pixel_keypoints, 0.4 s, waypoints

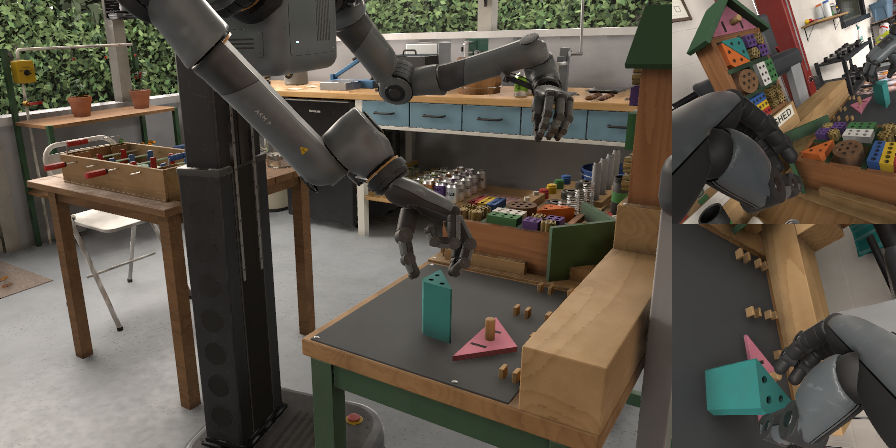R 143 63 924, 6 99 -10, 100 -5 4, 42, tips 17 17 124, 26 76 125, 6 76 125, -13 40 67. L 446 -197 1368, -24 95 -19, -18 14 97, 10, tips 17 -34 123, 25 -60 124, 6 -60 125, -14 -60 121. Base. Camera 441, -3 -96 -29

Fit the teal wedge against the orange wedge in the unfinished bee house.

R591466508578589508615585508t500500500i500499500m500499500r500500500 L713288500701365498706361502t500500500i500500501m500499500r500500500
